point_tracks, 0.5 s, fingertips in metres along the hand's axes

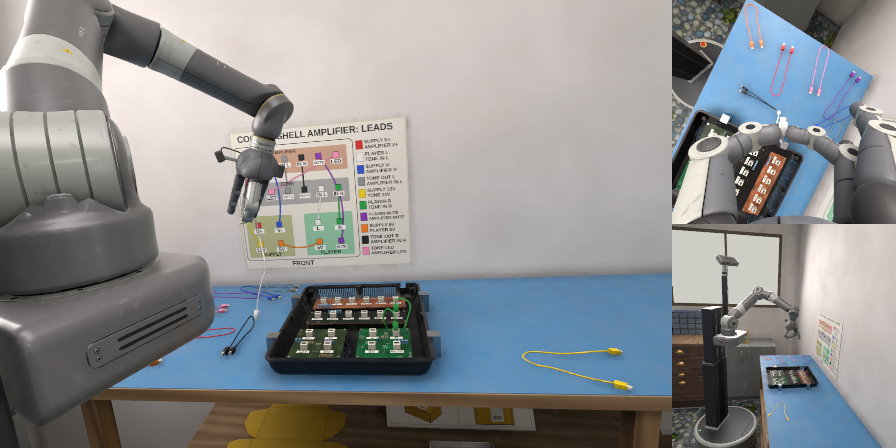R -228 -14 926, -27 94 19, -28 -27 92, 4, tips 0 -15 159, 30 94 176, 0 12 160, -30 94 177. Base. Camera 437, -8 -98 -19
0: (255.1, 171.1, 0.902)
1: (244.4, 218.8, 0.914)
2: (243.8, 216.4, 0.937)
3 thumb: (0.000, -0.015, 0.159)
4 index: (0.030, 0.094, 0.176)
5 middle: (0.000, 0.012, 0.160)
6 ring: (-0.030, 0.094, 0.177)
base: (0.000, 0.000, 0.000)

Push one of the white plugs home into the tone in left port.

0: (251.4, 171.6, 0.880)
1: (241.5, 219.0, 0.909)
2: (244.4, 216.7, 0.928)
3 thumb: (0.000, -0.004, 0.151)
4 index: (0.030, 0.094, 0.177)
5 middle: (0.000, -0.006, 0.149)
